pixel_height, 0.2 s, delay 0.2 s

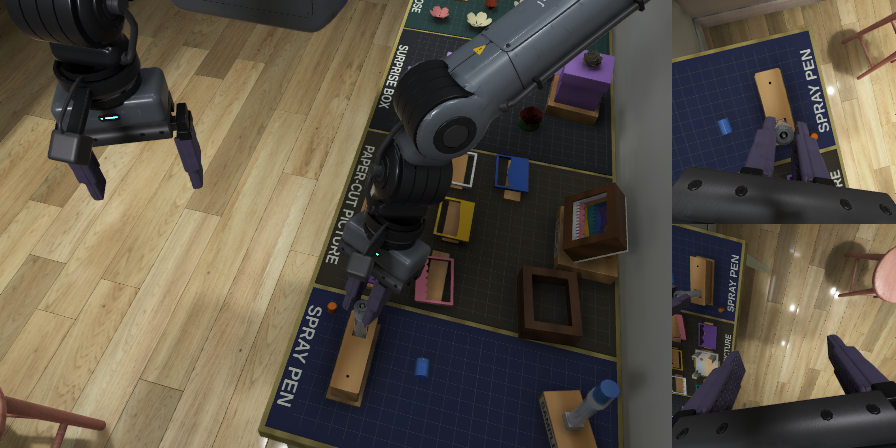R -202 449 390, 2 100 -2, -99 2 -14, 94. L 37 636 337, -22 94 -26, -76 0 65, 22. Base. Camera 752, 0 81 59, 100 0 0

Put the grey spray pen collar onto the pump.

L362306112500500500479 B500500500
